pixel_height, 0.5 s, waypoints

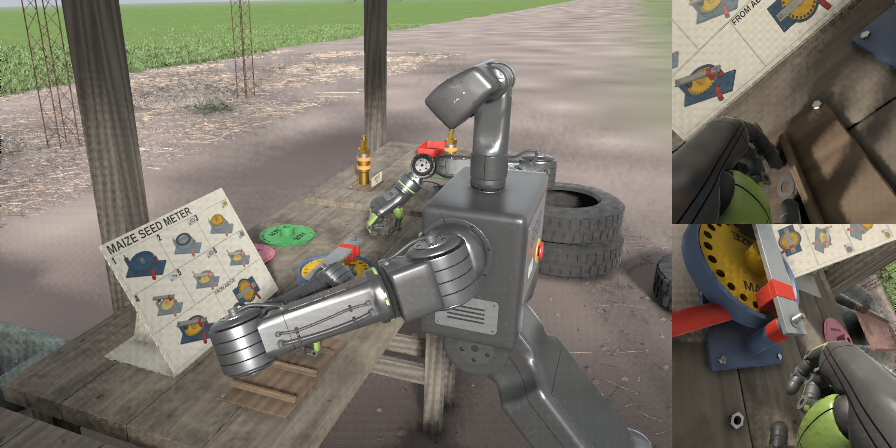R 119 628 1593, -10 98 16, -93 -3 -36, 16, tips 17 26 107, 17 68 108, 7 44 74, -10 40 66, -21 39 59. L -98 712 1126, 0 100 1, 91 0 -42, 17, tips 17 -24 106, 17 -70 108, 6 -43 74, -10 -40 66, -22 -39 60. Base. Camera 714, -1 35 94, 100 2 0

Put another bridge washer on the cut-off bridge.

R384256015481514490501t500500500i500500501m500500500r500500500l500500500 L297353001500500500501t499500500i500500501m500500500r500500500l501500500 B501500500
